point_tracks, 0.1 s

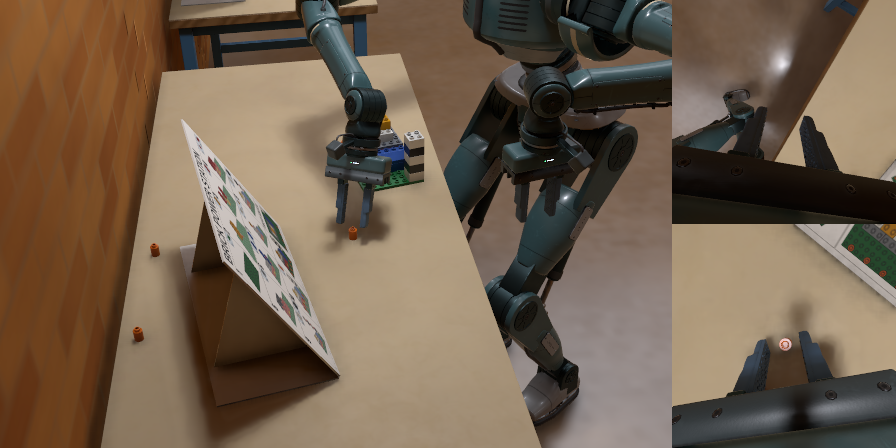R 31 -10 1634, -11 97 20, -93 -17 32, 35. L 319 -22 1414, 5 82 58, -96 20 -21, 39. Base. Camera 977, -4 -82 -58
0: (359.0, 153.5, 1.610)
1: (365.7, 220.3, 1.626)
2: (337.6, 215.3, 1.643)
10: (541.3, 144.0, 1.344)
11: (517.8, 213.0, 1.407)
12: (551.6, 205.4, 1.420)
base: (0.000, 0.000, 0.000)

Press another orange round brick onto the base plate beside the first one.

0: (359.4, 161.9, 1.621)
1: (365.8, 228.3, 1.636)
2: (338.2, 223.2, 1.653)
10: (541.3, 144.0, 1.344)
11: (517.8, 212.9, 1.407)
12: (551.7, 205.4, 1.420)
